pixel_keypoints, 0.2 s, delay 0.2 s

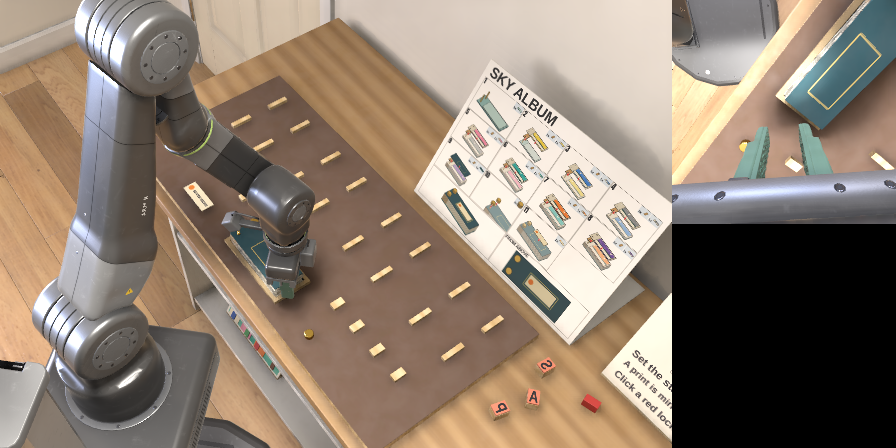R -78 98 1332, 0 59 80, 16 -79 59, 30. Base. Camera 1208, 0 -60 -80

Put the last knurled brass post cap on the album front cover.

R467578483476653485463619483 B500500500
